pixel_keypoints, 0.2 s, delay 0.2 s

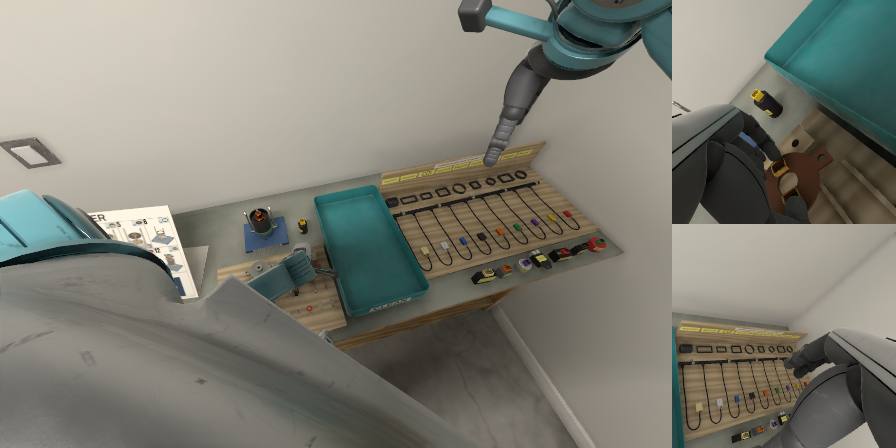R 225 -122 351, 0 61 79, 55 -66 51, 96, tips 15 -12 123, 21 106 124, 4 106 125. L -91 135 800, 0 60 80, 17 79 -59, 26, tips 17 -18 107, 17 -75 108, 6 -44 63. Base. Camera 782, 0 -61 -79

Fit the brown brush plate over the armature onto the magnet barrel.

R725205501 L443490503449531510449519498t500496499i501505499m500499500 B500500500
